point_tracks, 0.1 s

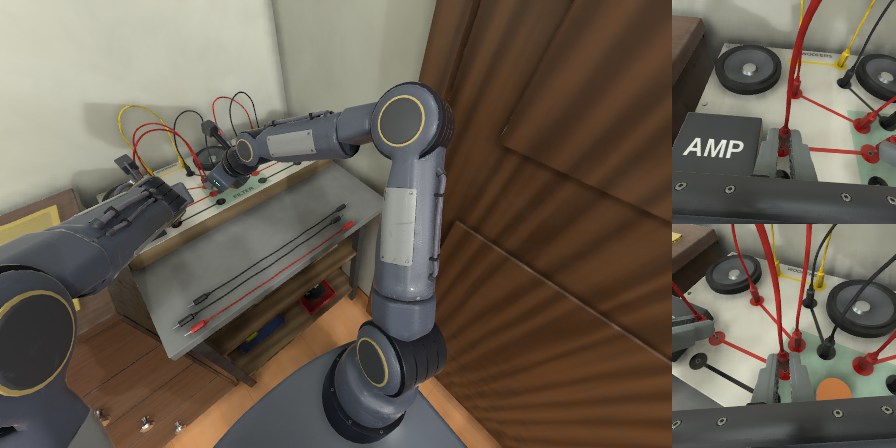R -317 -106 681, -73 22 65, 32 -73 60, 11. L -406 -44 630, -51 -5 86, 75 -51 42, 11. Base. Camera 547, 0 -63 -77
0: (233.5, 164.4, 0.603)
1: (207.1, 185.3, 0.672)
2: (214.4, 177.6, 0.690)
10: (159.8, 203.4, 0.527)
11: (169.4, 201.2, 0.636)
12: (156.0, 207.5, 0.624)
base: (0.000, 0.000, 0.000)

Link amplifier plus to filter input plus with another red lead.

0: (233.5, 164.2, 0.603)
1: (208.4, 183.8, 0.675)
2: (213.1, 178.8, 0.687)
10: (160.0, 203.6, 0.527)
11: (167.2, 202.5, 0.635)
12: (158.5, 206.5, 0.627)
